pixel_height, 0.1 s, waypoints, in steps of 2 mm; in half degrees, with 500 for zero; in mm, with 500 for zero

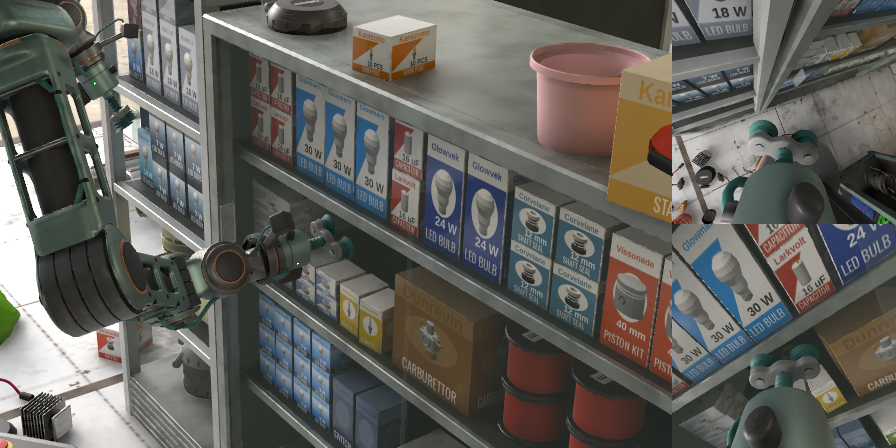R 9 671 1407, 82 0 57, 54 34 -78, 0. L -329 612 1696, 52 84 -11, 0 -13 -99, 40. Camera 1427, 0 42 91, 100 -1 0

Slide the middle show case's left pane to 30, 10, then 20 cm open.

R340235378500500499500 L126123407
